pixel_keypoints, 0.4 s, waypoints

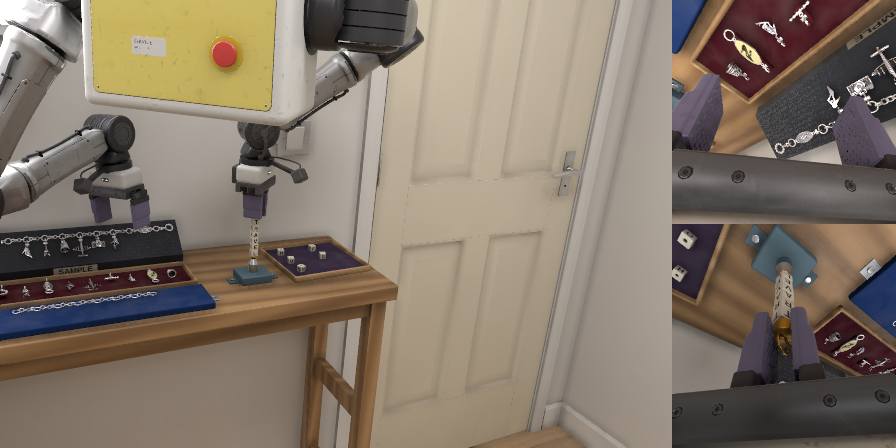R -169 -27 1334, -8 94 32, -24 29 -92, 15. L -432 -12 1292, 4 95 32, -89 -12 45, 94. Base. Camera 567, 8 -94 -32

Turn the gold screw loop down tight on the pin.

R422395500426479492413480507 L278403500 B500500500
